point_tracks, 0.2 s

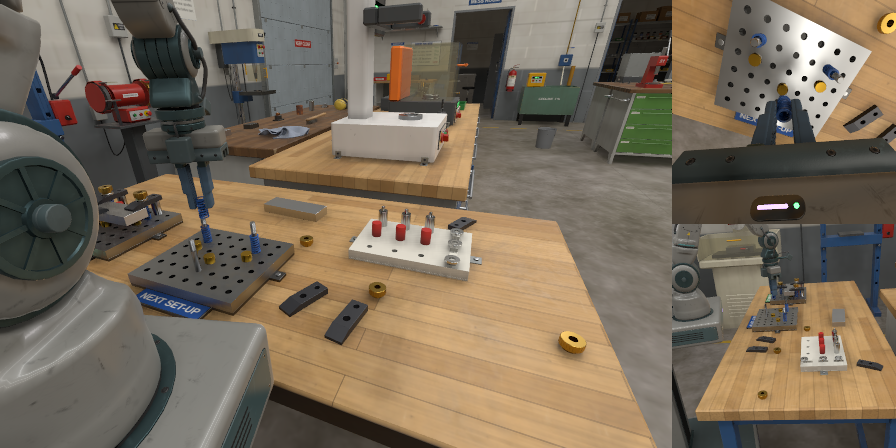R -232 -40 557, 3 90 44, 100 -6 6, 16. Base. Camera 342, -3 -90 -44
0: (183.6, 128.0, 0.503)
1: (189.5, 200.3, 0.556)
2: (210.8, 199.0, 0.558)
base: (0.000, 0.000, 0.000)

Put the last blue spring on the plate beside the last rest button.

0: (167.5, 138.7, 0.477)
1: (180.1, 213.4, 0.529)
2: (192.9, 212.4, 0.531)
